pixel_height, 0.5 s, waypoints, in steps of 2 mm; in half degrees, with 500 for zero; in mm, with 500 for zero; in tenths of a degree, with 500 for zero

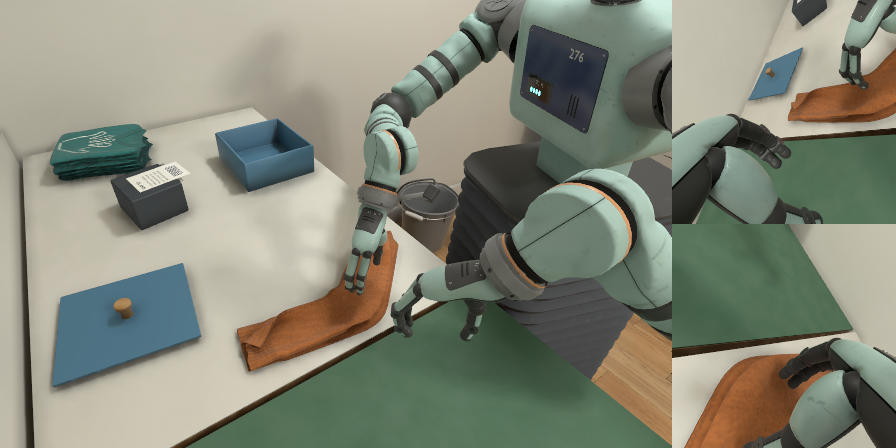R 51 482 498, 1 100 0, -48 0 -88, 63, tips 13 1 104, 18 77 105, 4 77 106. L 115 383 306, 0 100 0, 98 0 -20, 53, tips 12 -6 105, 18 -72 105, 3 -72 105. Base. Camera 1335, 0 60 80, 100 0 0

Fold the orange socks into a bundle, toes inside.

R366275426500505501500t500501500i500500500m500500500 L438327476500500500499t500500500i500500501m500500500 B500500500
